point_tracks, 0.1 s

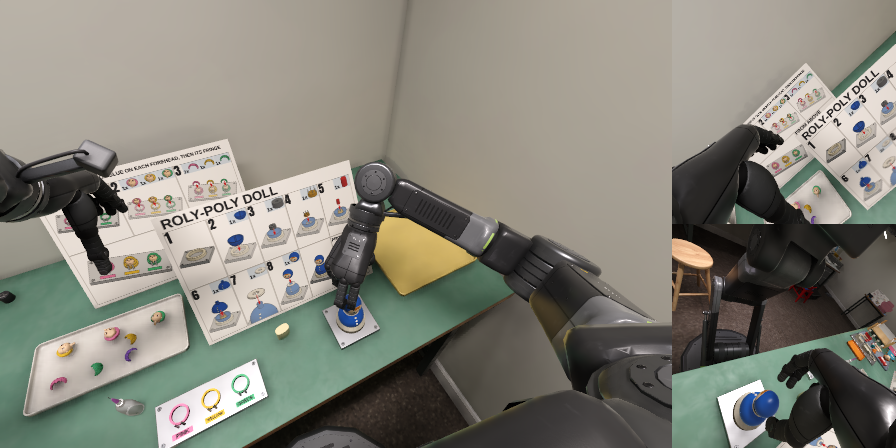R 38 132 602, 0 67 74, -44 66 -60, 47, tips 15 16 124, 24 78 125, 6 77 125, -10 42 59, -22 41 53. L -327 14 437, 0 68 74, 32 70 -64, 96, tips 15 12 123, 21 -106 124, 4 -106 125, -13 -107 122, -28 -104 102. Base. Camera 674, 0 -67 -74
0: (357.3, 253.1, 0.513)
1: (360.3, 276.1, 0.622)
2: (346.9, 302.6, 0.582)
3: (0.015, 0.016, 0.124)
4: (0.024, 0.078, 0.125)
5: (0.006, 0.077, 0.125)
6: (-0.010, 0.042, 0.059)
7: (-0.022, 0.041, 0.053)
10: (52.7, 165.2, 0.348)
11: (102.6, 264.3, 0.400)
12: (115.8, 206.3, 0.474)
13: (0.015, 0.012, 0.123)
14: (0.021, -0.106, 0.124)
15: (0.004, -0.106, 0.125)
16: (-0.013, -0.107, 0.122)
17: (-0.028, -0.104, 0.102)
base: (0.000, 0.000, 0.000)

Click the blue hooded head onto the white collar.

0: (372.4, 241.5, 0.500)
1: (376.2, 268.1, 0.607)
2: (356.5, 292.6, 0.570)
3: (0.015, 0.014, 0.124)
4: (0.024, 0.079, 0.125)
5: (0.006, 0.079, 0.125)
6: (-0.010, 0.041, 0.062)
7: (-0.022, 0.040, 0.056)
10: (52.6, 165.2, 0.348)
11: (102.5, 264.3, 0.399)
12: (115.7, 206.3, 0.474)
